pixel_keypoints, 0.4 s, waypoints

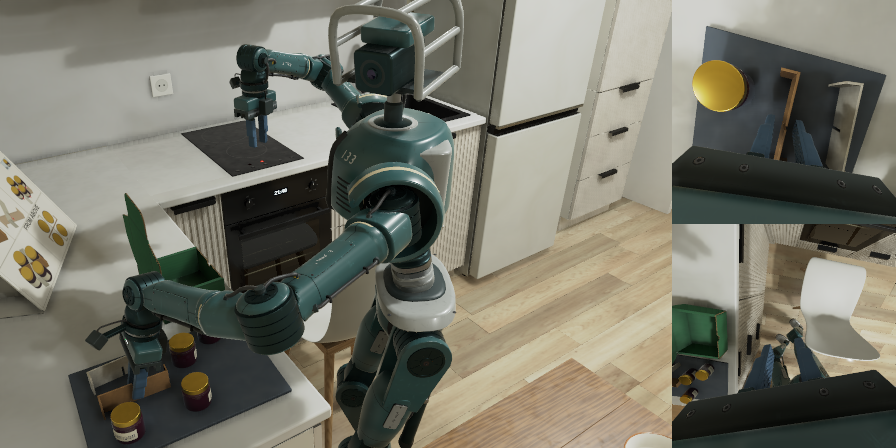R -202 -218 1482, 0 87 49, 56 -41 72, 30. L -378 307 1082, -21 91 37, -52 -42 74, 26. Base. Camera 839, 0 -87 -49

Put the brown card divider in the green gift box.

R419306500 L306661500300735491302745509
